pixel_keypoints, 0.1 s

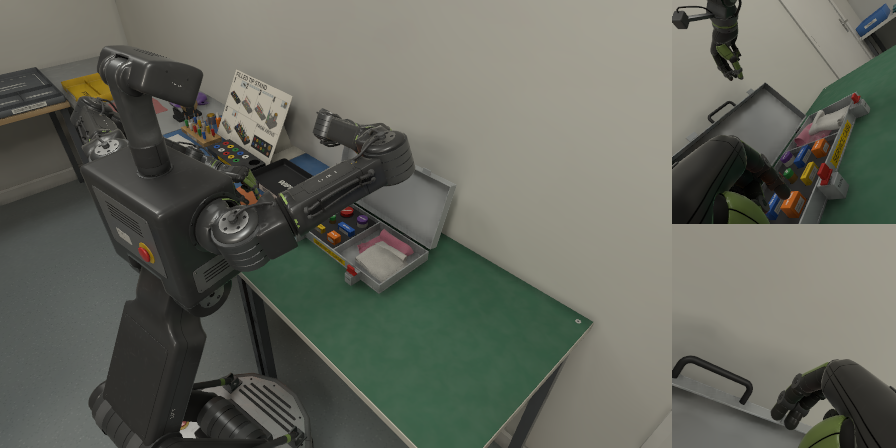R 137 -198 1264, 40 58 71, 82 -57 0, 29, tips 15 25 124, 23 69 125, 6 69 125, -10 40 66, -21 39 59. L -270 -81 1424, 51 74 44, -83 28 49, 19, tips 15 -23 124, 15 -70 126, 7 -44 74, -10 -40 66, -21 -39 60. Base. Camera 937, -2 -79 -62

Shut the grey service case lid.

R532341509541393510554375510t500500500i501500500m500500500r500500500l501500500 L392416500412462498419459502t500500500i499500500m500500499r500500500l500500500 B500500500
